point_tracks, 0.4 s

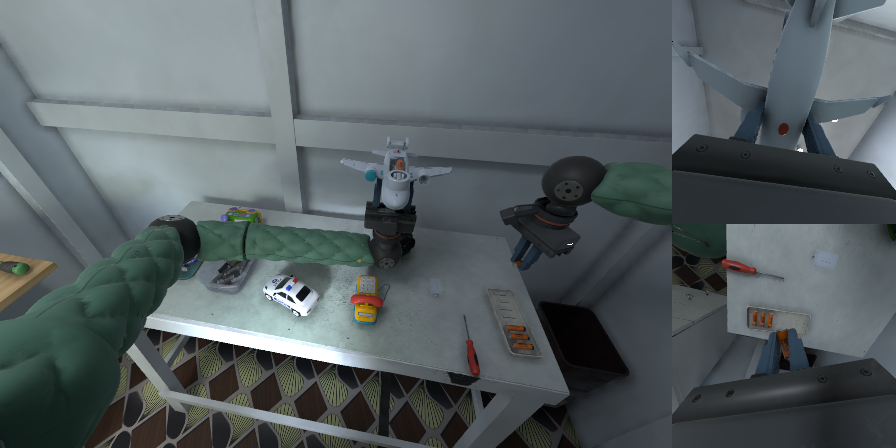R 417 84 613, 0 76 65, -26 -62 74, 13. L 122 -90 560, -1 -77 -64, -99 -10 13, 51. Base. Head 9 39. Camera 684, 0 -77 -64
0: (546.8, 219.1, 0.535)
1: (526.0, 265.8, 0.600)
2: (514.6, 255.0, 0.625)
10: (387.4, 224.1, 0.636)
11: (376.7, 177.9, 0.565)
12: (411.9, 180.6, 0.555)
base: (0.000, 0.000, 0.000)
head: (0.164, 0.681)

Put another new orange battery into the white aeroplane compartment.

0: (555.9, 164.1, 0.468)
1: (532.3, 222.2, 0.536)
2: (517.6, 214.0, 0.556)
10: (387.4, 223.8, 0.636)
11: (379.1, 177.8, 0.563)
12: (409.4, 180.1, 0.555)
